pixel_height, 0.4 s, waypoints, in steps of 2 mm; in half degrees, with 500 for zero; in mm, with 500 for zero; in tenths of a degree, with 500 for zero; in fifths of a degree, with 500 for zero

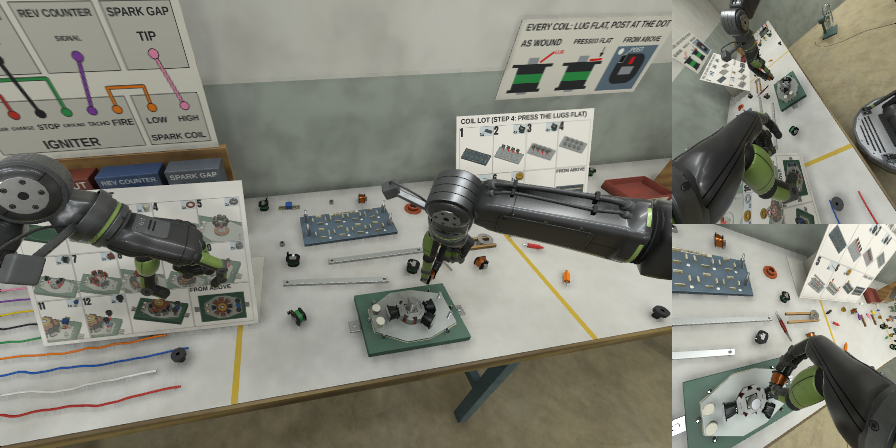R 187 463 390, -13 97 -20, 57 24 79, 20, tips 15 29 124, 23 63 125, 6 64 125, -10 43 56, -22 41 51. L -220 376 277, 0 100 -1, -96 0 -27, 37, tips 15 -11 114, 15 -83 115, 6 -43 74, -10 -40 66, -21 -39 60. Base. Head 6 41. Camera 1381, 0 66 75, 100 0 0

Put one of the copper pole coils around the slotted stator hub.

R422279443501498500485t500510498i499495499m500495498r500500500l501500500 L191288502500500500501t500500500i500500500m500500500l500500500 B500500500 E501500
